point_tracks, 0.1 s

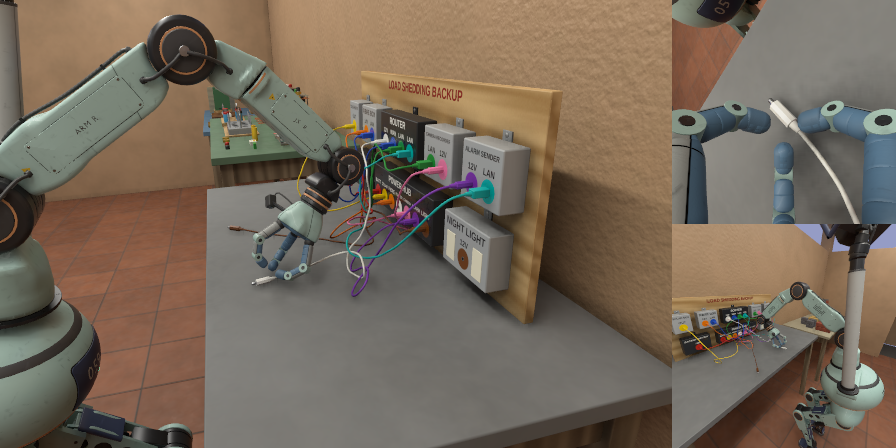R -129 92 900, -55 83 -3, 68 47 56, 27, tips 0 -21 133, 19 11 132, -19 11 132. Base. Camera 424, -4 -93 -35
0: (302.7, 219.1, 0.904)
1: (259.5, 265.3, 0.887)
2: (277.7, 275.2, 0.914)
3: (0.000, -0.021, 0.133)
4: (0.019, 0.011, 0.132)
5: (-0.019, 0.011, 0.132)
base: (0.000, 0.000, 0.000)

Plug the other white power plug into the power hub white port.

0: (300.6, 224.3, 0.905)
1: (257.4, 270.6, 0.888)
2: (275.6, 280.3, 0.914)
3: (0.000, -0.022, 0.133)
4: (0.019, 0.011, 0.133)
5: (-0.019, 0.011, 0.133)
